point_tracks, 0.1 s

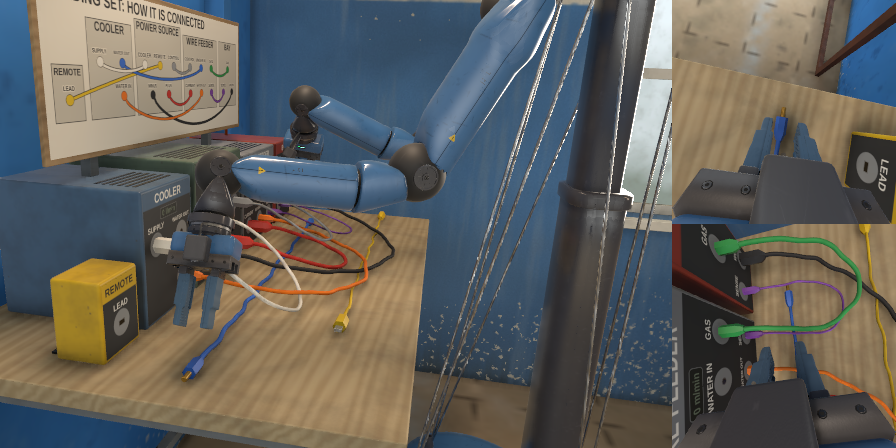R -89 -134 1433, -7 69 72, 98 17 -7, 29. L -204 137 778, -11 96 -26, -99 -8 14, 29. Base. Camera 427, 5 -96 -26
0: (302.9, 136.2, 1.346)
1: (292.5, 171.1, 1.434)
2: (310.7, 174.2, 1.431)
10: (207.5, 237.4, 0.809)
11: (177.1, 316.2, 0.781)
12: (209.6, 319.7, 0.775)
base: (0.000, 0.000, 0.000)

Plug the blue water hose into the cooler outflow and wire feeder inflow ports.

0: (302.9, 136.1, 1.346)
1: (292.5, 171.1, 1.434)
2: (310.7, 174.2, 1.431)
10: (207.9, 247.7, 0.814)
11: (177.6, 326.3, 0.787)
12: (209.9, 329.8, 0.780)
